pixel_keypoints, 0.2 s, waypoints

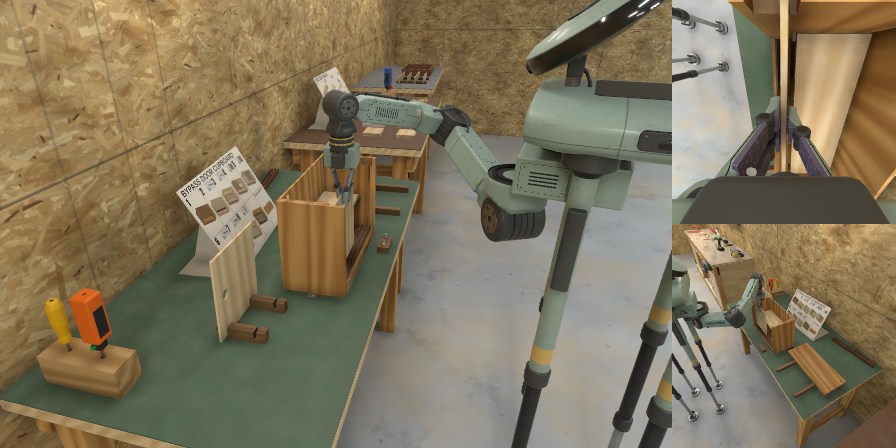R 19 -71 1237, 3 88 47, -96 -10 26, 5. Base. Camera 731, -2 -89 -45

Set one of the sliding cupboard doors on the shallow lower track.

R505402502509466503503465501 B500500500
